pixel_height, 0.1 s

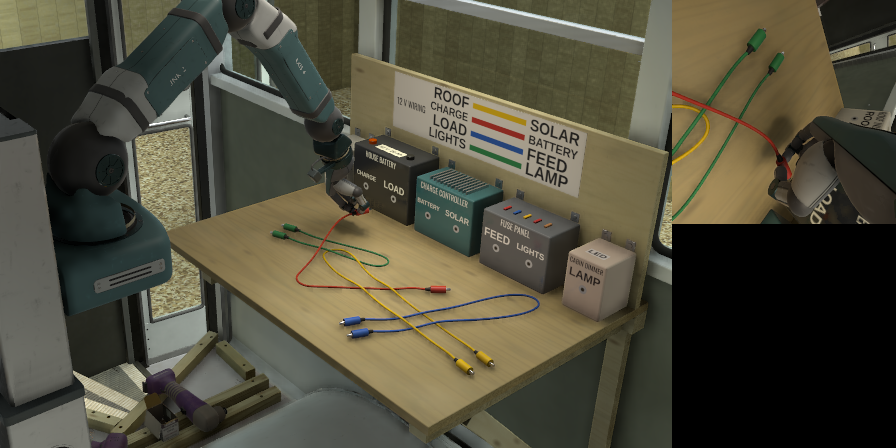R 64 762 1613, 65 74 -16, -38 51 77, 3, tips 18 34 106, 18 58 108, 6 45 63. Base. Camera 806, 0 44 90, 100 -1 0

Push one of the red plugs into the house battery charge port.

R352204045492482500497t501512494i503486490m500500500 B500500500
